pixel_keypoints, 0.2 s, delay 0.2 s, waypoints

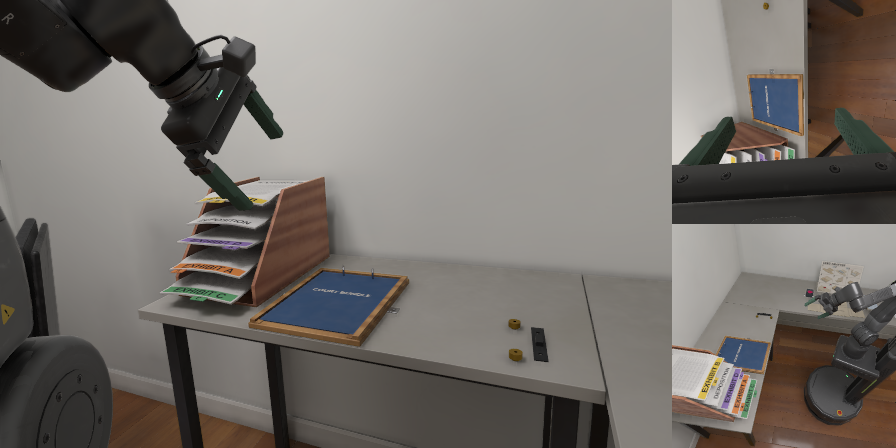R -100 -76 560, 44 57 70, -24 82 -52, 110. Base. Camera 1209, -6 -97 -23

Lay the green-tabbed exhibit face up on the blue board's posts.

R329312660388359648319434703 B500500500
